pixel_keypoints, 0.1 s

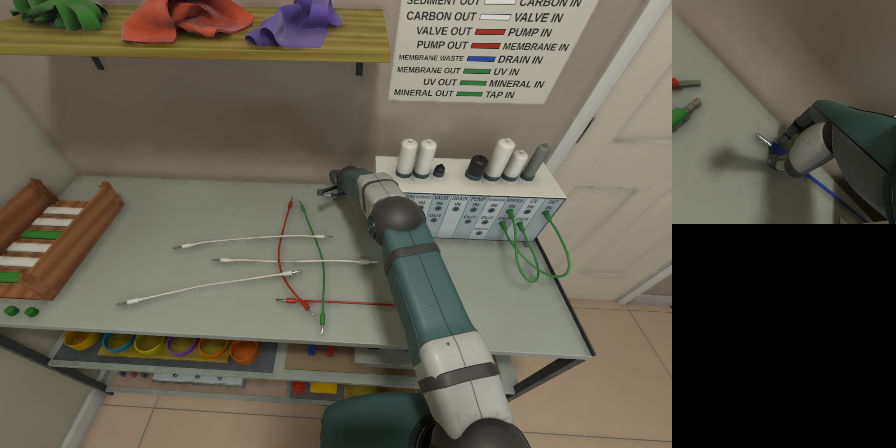R -6 -111 1098, -8 54 84, -14 -84 53, 11, tips 16 28 124, 16 64 125, 7 44 73. Base. Head 2 48. Camera 1559, 0 -67 -74

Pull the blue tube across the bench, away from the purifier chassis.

R499416514498461499497449508t499493501i500500500m500500500 B500500500
